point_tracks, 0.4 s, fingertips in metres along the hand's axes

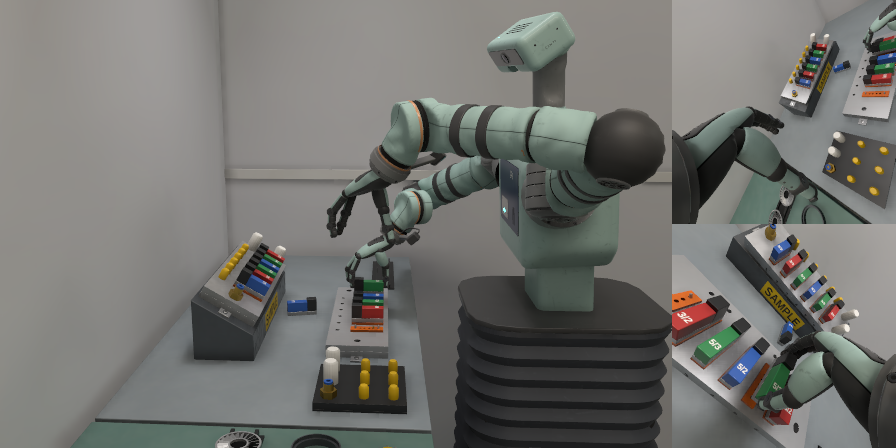R 77 136 1511, 0 97 22, -100 -2 8, 61, tips 12 3 105, 18 77 106, 4 78 105. L 44 16 1052, 0 97 23, 84 12 -53, 81, tips 13 10 103, 18 -89 104, 3 -90 105. Base. Camera 549, 0 -97 -22
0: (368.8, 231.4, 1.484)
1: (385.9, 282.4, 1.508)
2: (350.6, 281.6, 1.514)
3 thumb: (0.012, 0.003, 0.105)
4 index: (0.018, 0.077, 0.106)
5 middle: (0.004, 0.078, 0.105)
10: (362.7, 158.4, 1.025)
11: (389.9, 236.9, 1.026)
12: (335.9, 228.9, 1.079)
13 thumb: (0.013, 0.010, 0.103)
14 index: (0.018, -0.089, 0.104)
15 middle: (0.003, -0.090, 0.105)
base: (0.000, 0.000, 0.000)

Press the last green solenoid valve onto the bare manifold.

0: (369.2, 232.9, 1.483)
1: (383.1, 283.7, 1.508)
2: (354.0, 283.1, 1.513)
3 thumb: (0.016, 0.047, 0.095)
4 index: (0.017, 0.050, 0.103)
5 middle: (0.003, 0.063, 0.103)
10: (362.6, 158.4, 1.026)
11: (389.9, 236.9, 1.026)
12: (335.8, 228.9, 1.079)
